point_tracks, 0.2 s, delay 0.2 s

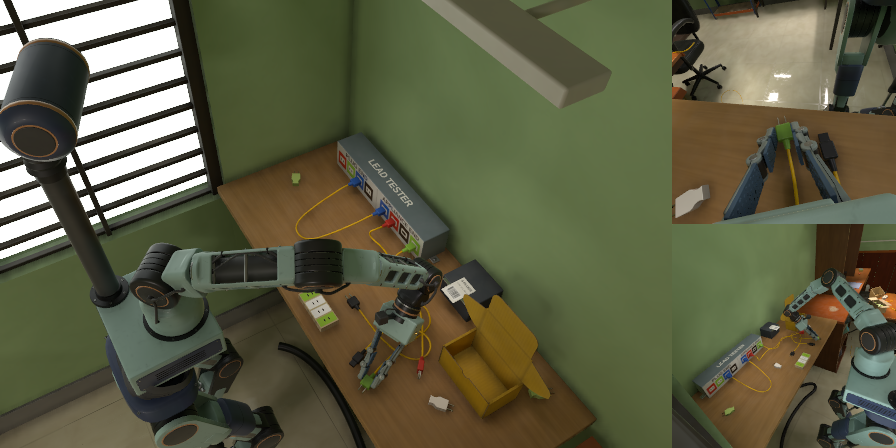R 85 365 1449, -42 88 24, -79 -48 39, 26. Base. Camera 1378, 1 -64 -76
0: (391.9, 332.5, 1.421)
1: (377.9, 379.3, 1.441)
2: (362.6, 368.5, 1.458)
base: (0.000, 0.000, 0.000)

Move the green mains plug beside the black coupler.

0: (391.6, 334.2, 1.427)
1: (373.3, 377.7, 1.452)
2: (366.7, 373.0, 1.459)
